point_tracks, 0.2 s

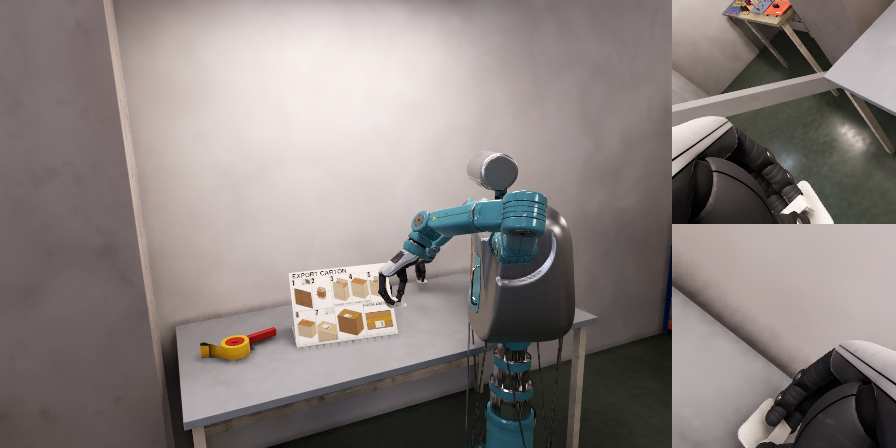R 445 284 2356, 6 98 18, -24 -16 96, 17, tips 16 31 124, 21 60 125, 4 66 125. L 162 206 1259, 9 97 22, 96 -14 26, 7, tips 15 -35 124, 21 -58 125, 5 -57 125. Base. Camera 1607, -5 -98 -21
0: (419.8, 255.1, 2.335)
1: (421.9, 278.5, 2.338)
2: (418.9, 276.5, 2.374)
3: (0.016, 0.031, 0.124)
4: (0.021, 0.060, 0.125)
5: (0.004, 0.066, 0.125)
10: (390.6, 255.9, 1.233)
11: (397.7, 296.3, 1.262)
12: (388.7, 298.1, 1.255)
13: (0.015, -0.035, 0.124)
14: (0.021, -0.058, 0.125)
15: (0.005, -0.057, 0.125)
base: (0.000, 0.000, 0.000)

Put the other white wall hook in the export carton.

0: (419.8, 254.5, 2.334)
1: (421.3, 277.4, 2.345)
2: (419.5, 276.3, 2.366)
3: (0.015, 0.036, 0.123)
5: (0.005, 0.060, 0.123)
10: (390.6, 255.9, 1.233)
11: (396.5, 296.5, 1.261)
12: (389.9, 297.8, 1.256)
13: (0.016, -0.045, 0.121)
14: (0.020, -0.052, 0.123)
15: (0.004, -0.053, 0.124)
